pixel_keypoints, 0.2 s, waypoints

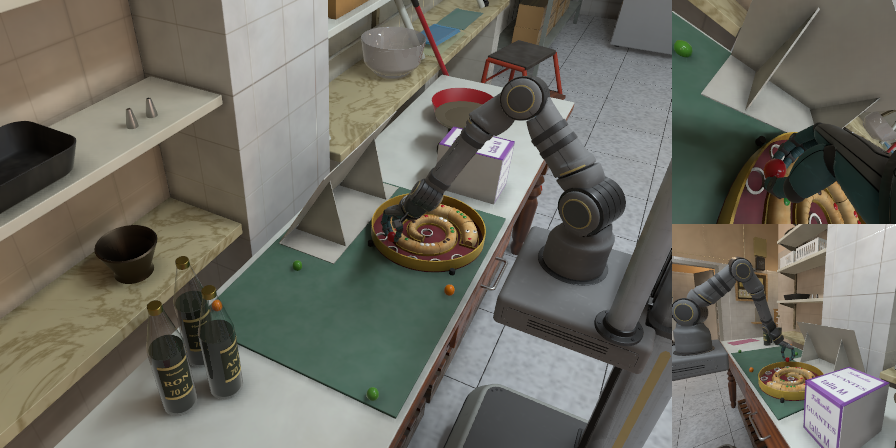R 152 29 1560, 0 80 61, -50 -53 69, 20, tips 13 22 104, 20 55 105, 6 53 105. Base. Camera 1045, 0 -79 -61

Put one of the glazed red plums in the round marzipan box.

R558466504558523507553516501t500508498i500497499m500495498 B500500500
